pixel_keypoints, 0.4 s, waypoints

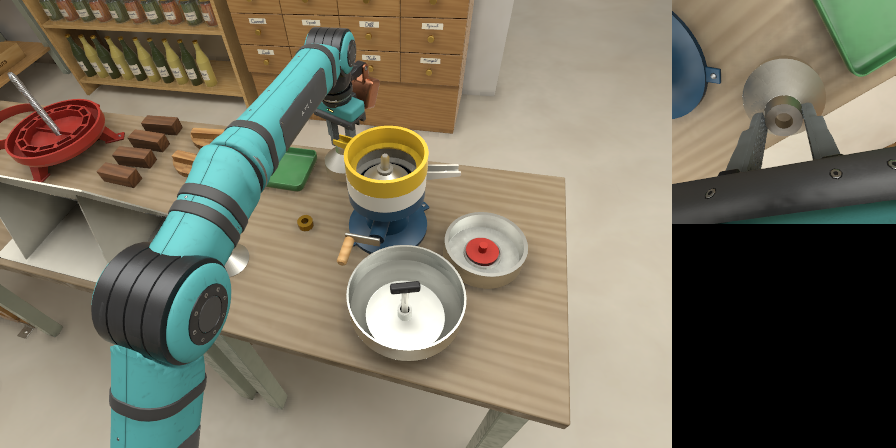R 17 -188 954, 13 62 77, -76 -44 48, 38. Camera 721, -12 -62 -78

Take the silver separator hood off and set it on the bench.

R501324517511391525504386506
